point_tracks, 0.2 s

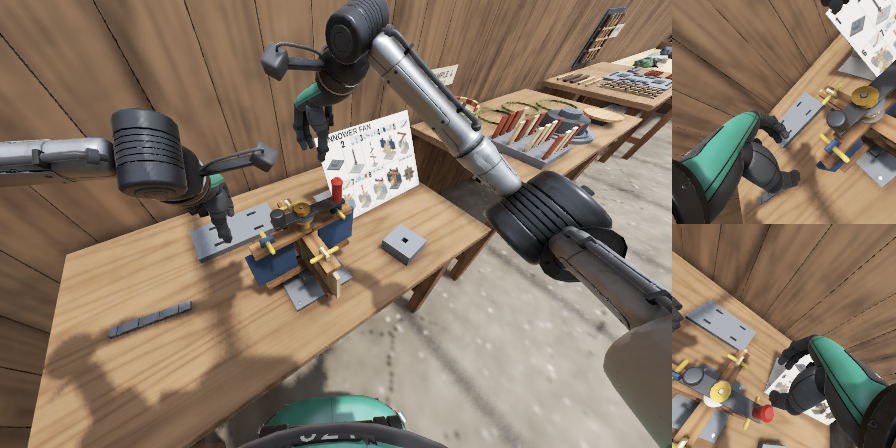R -45 -154 458, 0 69 73, -55 -61 57, 42, tips 15 18 124, 24 75 125, 6 75 125, -10 40 66, -21 39 60. L -205 -1 418, -5 70 72, 36 68 -64, 52, tips 15 -13 124, 24 -80 125, 6 -80 125, -10 -40 66, -21 -39 60. Base. Head -3 41. Camera 591, 1 -69 -73
0: (308.0, 80.2, 0.370)
1: (320.7, 154.2, 0.440)
2: (305.7, 141.6, 0.476)
3: (0.015, 0.018, 0.124)
4: (0.024, 0.075, 0.125)
5: (0.006, 0.075, 0.125)
6: (-0.010, 0.040, 0.066)
7: (-0.021, 0.039, 0.060)
10: (200.8, 165.8, 0.332)
11: (226.0, 236.1, 0.395)
12: (224.2, 209.9, 0.441)
13: (0.015, -0.013, 0.124)
14: (0.024, -0.080, 0.125)
15: (0.006, -0.080, 0.125)
16: (-0.010, -0.040, 0.066)
17: (-0.021, -0.039, 0.060)
base: (0.000, 0.000, 0.000)
head: (-0.059, 0.724)

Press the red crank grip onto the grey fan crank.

0: (308.1, 80.1, 0.371)
1: (320.7, 154.2, 0.440)
2: (305.8, 141.5, 0.476)
10: (219.0, 181.0, 0.352)
11: (245.3, 244.2, 0.418)
12: (236.2, 219.8, 0.460)
17: (-0.021, -0.039, 0.059)
